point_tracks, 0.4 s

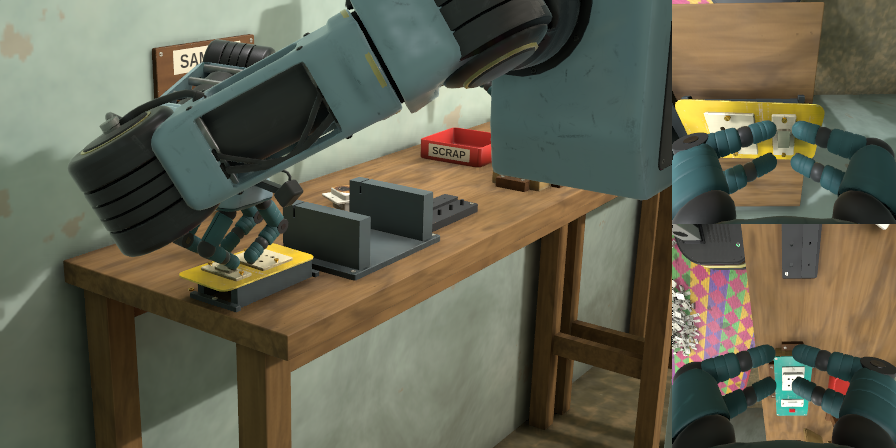R 260 -176 1501, 0 95 31, -79 -19 58, 14, tips 19 -15 109, 19 15 109, -19 15 109, -19 -15 110. L -120 48 1142, -9 92 37, -63 24 -74, 13, tips 19 14 109, 19 -14 109, -19 -15 109, -19 14 109. Base. Camera 434, 0 -95 -31
0: (516.0, 21.4, 1.464)
1: (521.6, 105.2, 1.491)
2: (501.2, 102.4, 1.511)
3: (0.019, -0.015, 0.109)
4: (0.019, 0.015, 0.109)
5: (-0.019, 0.015, 0.109)
6: (-0.019, -0.015, 0.110)
10: (233.9, 164.9, 1.097)
11: (217.8, 270.0, 1.130)
12: (238.3, 262.2, 1.154)
13: (0.019, 0.014, 0.109)
14: (0.019, -0.014, 0.109)
15: (-0.019, -0.015, 0.109)
16: (-0.019, 0.014, 0.109)
base: (0.000, 0.000, 0.000)

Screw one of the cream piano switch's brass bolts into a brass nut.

0: (516.0, 21.4, 1.464)
1: (521.5, 105.2, 1.492)
2: (501.3, 102.4, 1.511)
5: (-0.019, 0.016, 0.109)
10: (230.9, 171.4, 1.095)
11: (217.8, 278.5, 1.123)
12: (230.0, 268.0, 1.153)
13: (0.019, 0.014, 0.108)
16: (-0.019, 0.015, 0.109)
